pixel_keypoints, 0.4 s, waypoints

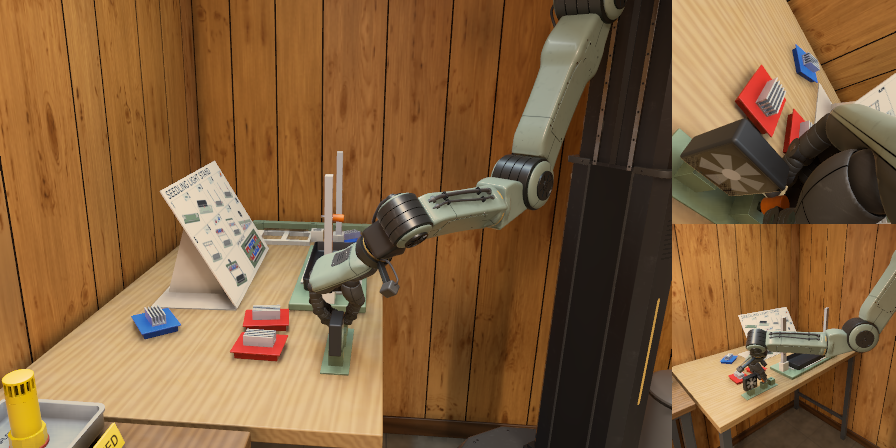R 5 174 972, 9 77 63, -97 -7 23, 7, tips 20 41 148, 31 68 150, 8 67 150, -13 49 71. Base. Camera 489, 1 -96 -27

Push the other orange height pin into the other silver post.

R493525491503599489493597488t501510497i499494498m500494498r500502496 B500500500
